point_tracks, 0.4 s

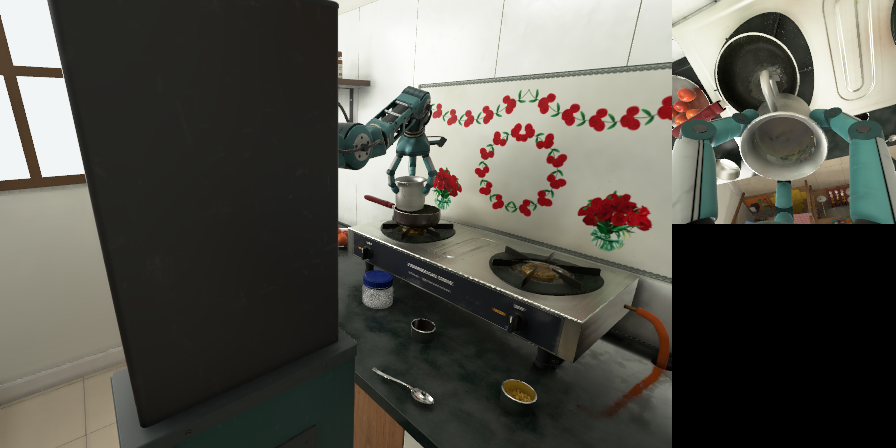R 217 -107 1000, 4 93 35, -23 35 -91, 71, tips 0 -42 152, 37 21 152, -41 23 152. Base. Camera 503, 0 -95 -30
0: (412.1, 143.3, 0.957)
1: (411.0, 181.8, 1.041)
2: (409.9, 189.9, 0.959)
3: (0.000, -0.042, 0.152)
4: (0.037, 0.021, 0.152)
5: (-0.041, 0.023, 0.152)
base: (0.000, 0.000, 0.000)

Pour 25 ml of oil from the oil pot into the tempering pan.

0: (411.2, 143.7, 0.953)
1: (409.2, 184.2, 1.024)
2: (408.2, 189.6, 0.954)
3: (0.000, -0.017, 0.144)
4: (0.005, 0.003, 0.139)
5: (-0.008, 0.004, 0.140)
